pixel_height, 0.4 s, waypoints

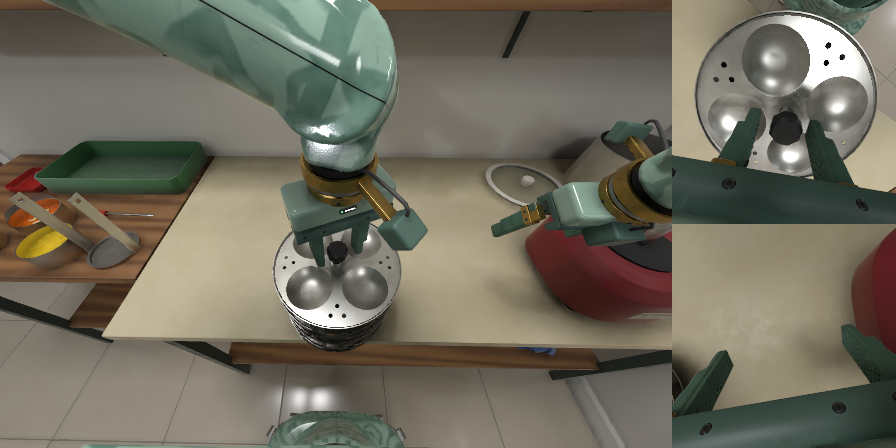R 329 287 230, 1 93 38, 100 0 -1, 110. L 3 265 175, 0 100 0, -93 1 -38, 46. Base. Camera 468, 0 77 64, 100 0 0

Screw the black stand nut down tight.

R535229181500500500501 L337249203500446499500 B500500500
